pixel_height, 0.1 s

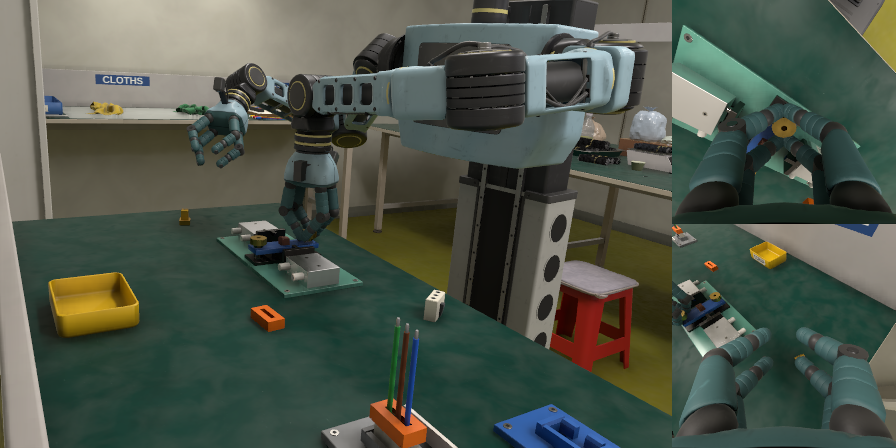R -234 180 1107, -20 59 -78, -97 0 24, 25, tips 19 -21 131, 19 21 131, -19 21 131, -19 -21 131. L -29 270 926, 0 100 0, 91 0 -42, 0, tips 19 5 130, 19 -6 131, -19 -4 130, -19 3 130. Base. Camera 319, 2 27 96, 100 -6 0

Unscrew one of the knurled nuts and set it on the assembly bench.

R208153139500500500501t500500500i500500500m500500500r500500500 L308230049500428500500t500489494i500518490m500515491r500484491 B500500500
